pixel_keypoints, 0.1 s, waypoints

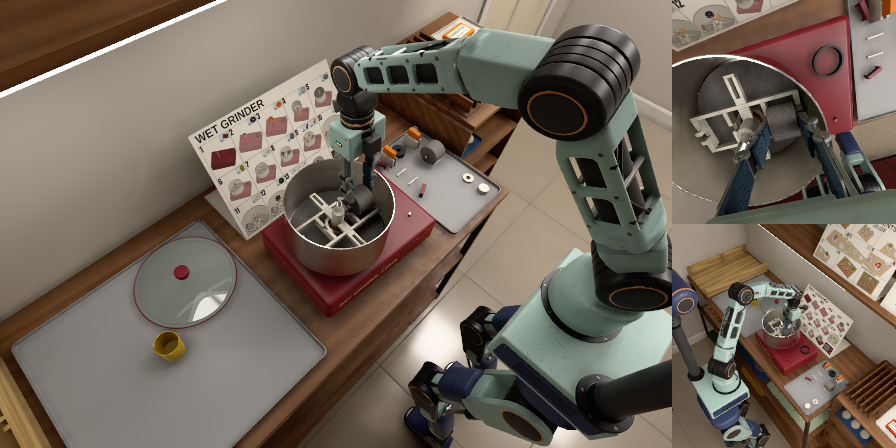R 50 -81 904, 5 63 78, 76 -53 38, 44. Base. Camera 926, 4 -54 -84

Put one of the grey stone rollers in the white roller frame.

R520392519512461520529444515 B500500500
